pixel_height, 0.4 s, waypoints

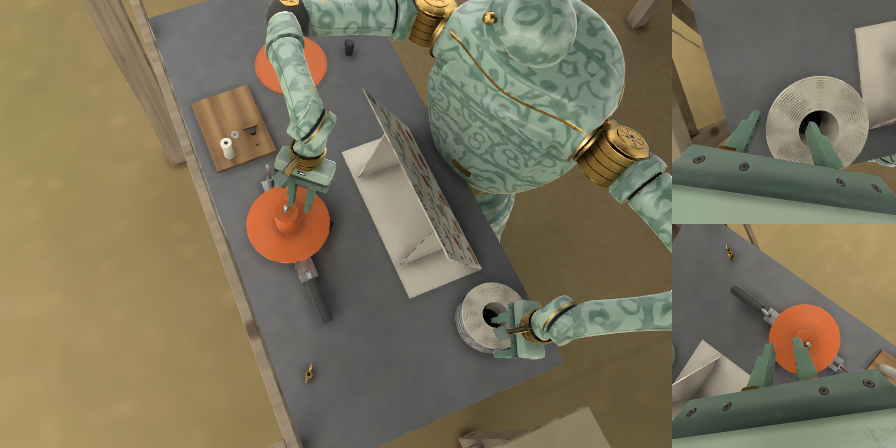R -53 1054 453, -13 93 -34, -94 -1 33, 25. L 380 1198 200, -27 96 1, 4 0 100, 63. Base. Camera 1276, 2 93 36, 100 -2 0

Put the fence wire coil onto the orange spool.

R299202222 L498336073 B500500500
